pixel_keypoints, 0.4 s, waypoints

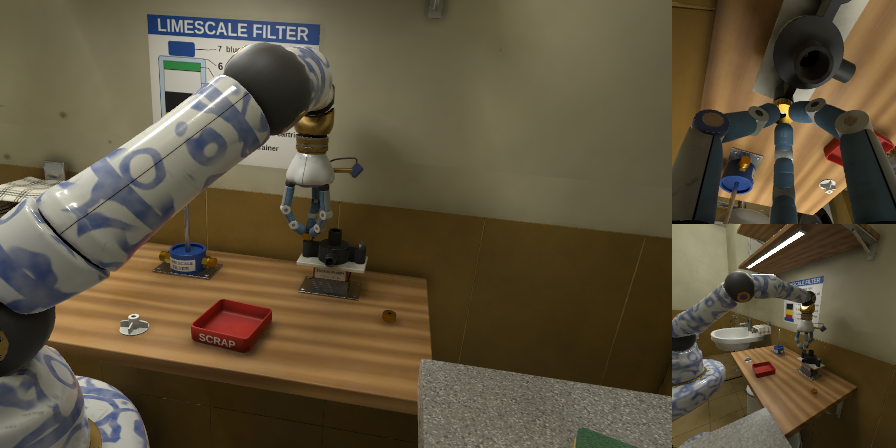R -54 8 879, -6 95 31, -26 28 -92, 10, tips 0 -13 144, 12 6 145, -11 6 145. Base. Camera 414, 7 -95 -32

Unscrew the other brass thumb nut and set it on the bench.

R474414500474502496469507504t500494502i503502501m497502501 B501500500
